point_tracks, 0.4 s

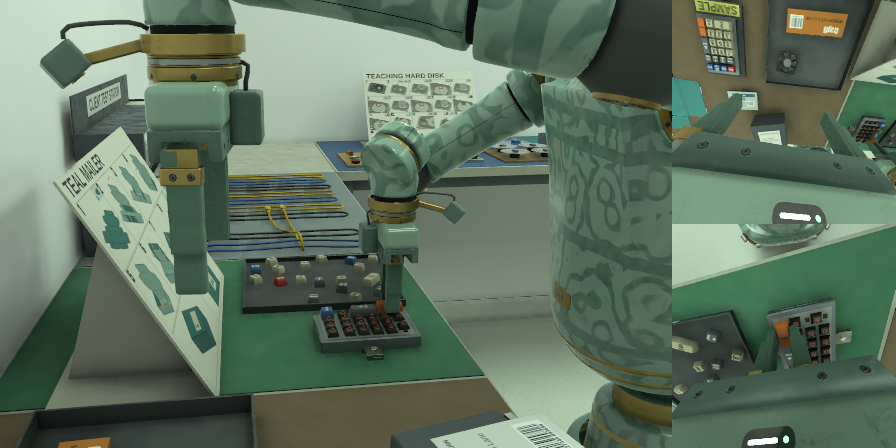R 77 109 974, -1 96 27, 15 27 -95, 18. L -96 17 502, 0 96 27, -3 -27 96, 110. Base. Camera 408, 0 -96 -27
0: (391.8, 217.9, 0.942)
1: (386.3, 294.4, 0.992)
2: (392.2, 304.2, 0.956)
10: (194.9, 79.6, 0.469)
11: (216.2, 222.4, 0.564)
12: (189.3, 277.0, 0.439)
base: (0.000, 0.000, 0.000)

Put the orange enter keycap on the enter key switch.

0: (391.7, 217.2, 0.942)
1: (385.4, 292.4, 0.997)
2: (392.9, 304.9, 0.952)
10: (194.9, 79.4, 0.469)
11: (216.3, 222.2, 0.564)
12: (189.4, 276.7, 0.439)
